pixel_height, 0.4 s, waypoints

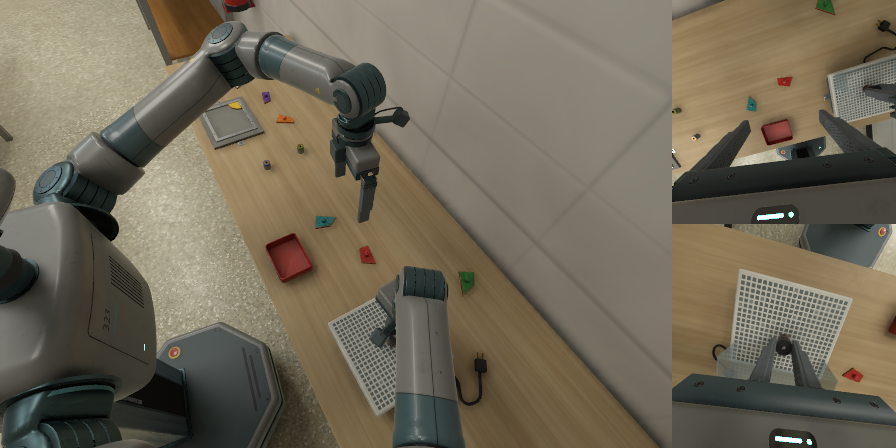R 140 761 212, 0 100 0, -56 0 83, 28. L 40 593 483, 0 100 0, 35 0 -94, 128. Base. Camera 902, 1 83 56, 100 -1 0

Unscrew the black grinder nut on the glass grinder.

R394335141500382500472 L350192308 B500500500
